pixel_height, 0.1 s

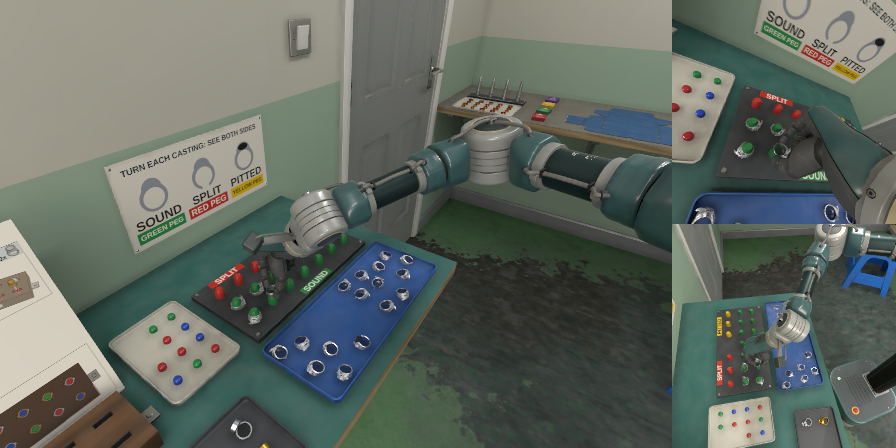R -118 498 534, -11 99 -10, -60 1 80, 11, tips 15 28 125, 15 64 126, 6 44 72, -10 41 64, -22 39 58. Base. Camera 550, 1 55 84, 100 -1 0

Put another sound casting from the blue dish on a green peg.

R271290042500500500489t500502500i500497499m500500500r500500500l500500500 B500500500
